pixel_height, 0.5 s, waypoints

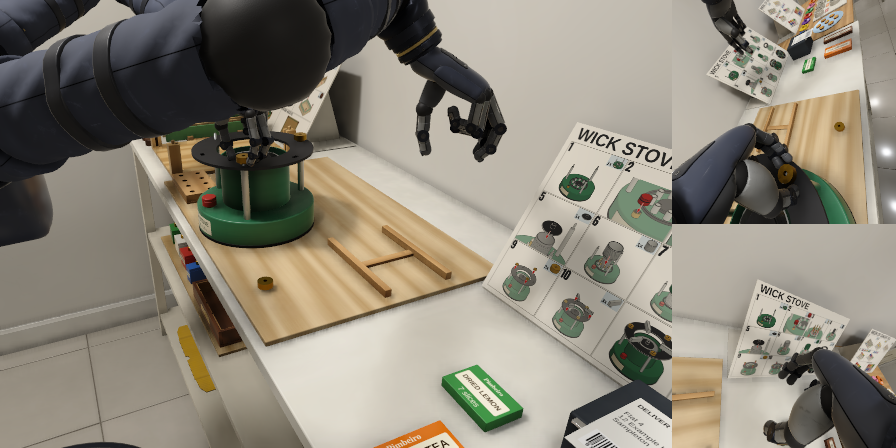R 162 218 694, 0 100 1, 99 0 -13, 56, tips 15 11 124, 24 82 125, 6 82 126, -10 40 66, -21 39 60. L -158 295 880, 0 100 -1, -91 1 42, 29, tips 15 -25 124, 23 -69 126, 6 -69 125, -10 -41 65, -22 -40 58. Base. Camera 479, 1 43 90, 100 -2 0

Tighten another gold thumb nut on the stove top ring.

R452146261t500500500i500500500m500500500l500500500 L242154184500405500499t500500500i501500500m500501500r500501501l501501501 B501500500
